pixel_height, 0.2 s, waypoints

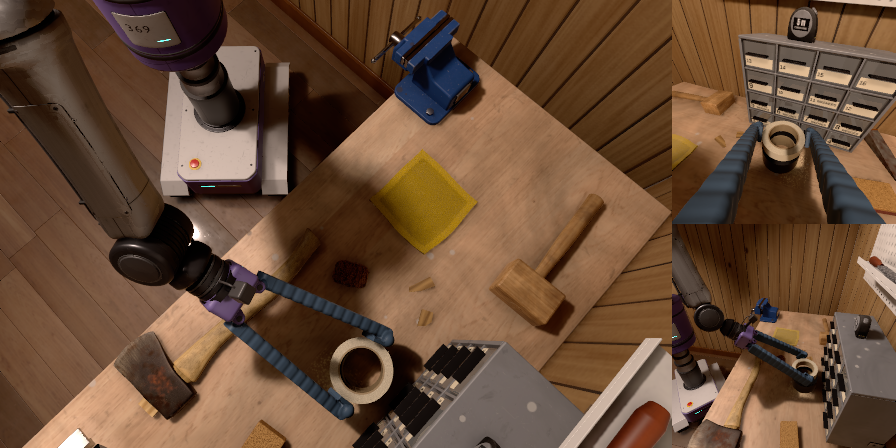R 38 831 -57, 69 58 -43, -53 0 -85, 110. Camera 942, -1 97 24, 100 1 0

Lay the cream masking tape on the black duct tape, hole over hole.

R360368101500500500490
